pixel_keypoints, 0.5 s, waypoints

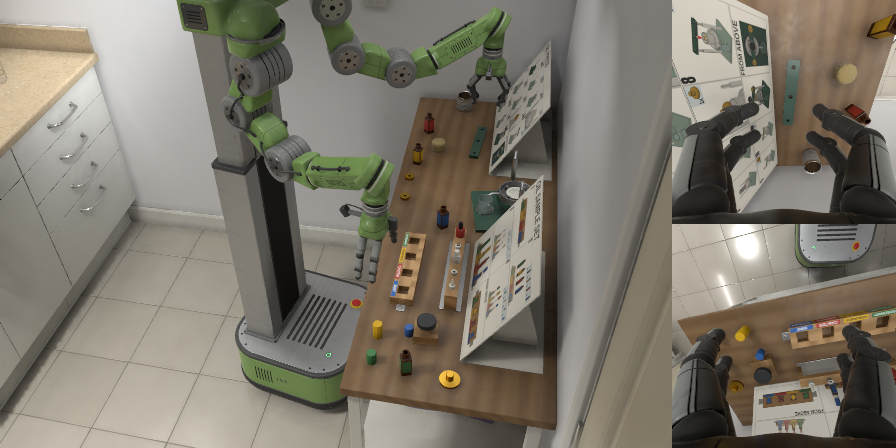R 100 79 1695, 6 75 66, 40 -62 67, 126, tips 18 -74 147, 18 74 147, -18 74 147, -18 -74 147. L 480 -397 2181, 6 75 66, -96 -14 25, 59, tips 18 39 147, 18 -36 146, -18 -36 146, -18 36 146. Base. Camera 1350, -6 -75 -66

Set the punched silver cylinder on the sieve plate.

R538491500 L636249587620297580646295588t500500500i500497500m500497500r500503500 B500500500
